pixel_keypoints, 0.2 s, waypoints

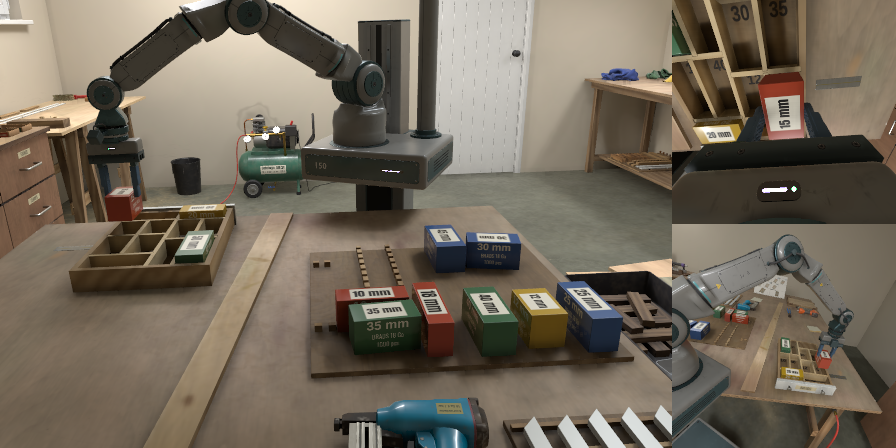R -492 -74 1288, 3 94 34, -100 5 -3, 54. Base. Camera 485, -3 -94 -34

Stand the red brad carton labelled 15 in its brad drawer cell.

R278378503301454502272456503
